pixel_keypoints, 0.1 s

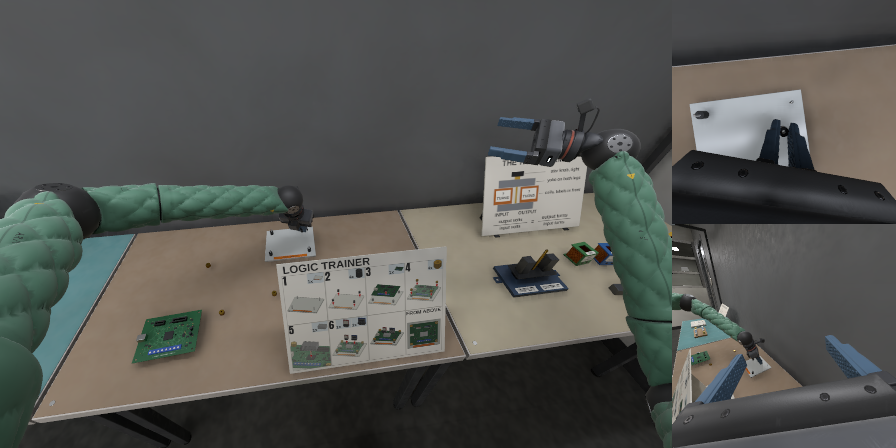R 397 -213 659, -87 -28 41, 47 -75 47, 110. L -129 16 1025, 8 44 89, 98 15 -16, 12. Base. Camera 765, 0 -74 -68

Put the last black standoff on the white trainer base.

R720380500656393500666345500 L463477518471500518466499516 B500500500
